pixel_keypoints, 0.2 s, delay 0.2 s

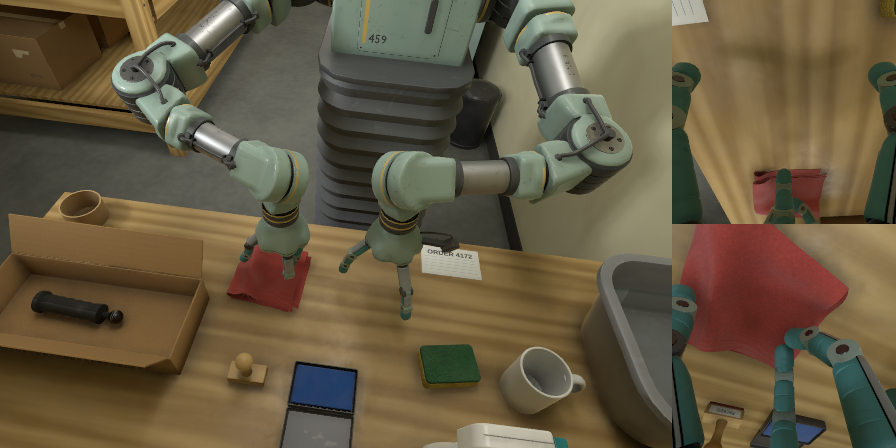R -98 83 751, -5 65 76, 97 21 -12, 54, tips 0 -85 146, 8 5 147, -9 5 147. L 95 95 717, -1 66 75, 30 72 -63, 142, tips 0 82 146, 71 -41 147, -71 -41 147. Camera 676, 6 -65 -75

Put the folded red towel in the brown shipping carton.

R447518522432569519467582519t500501500i500500500m500500500 L558513500568630500534526500t500500500i500500500m500500500
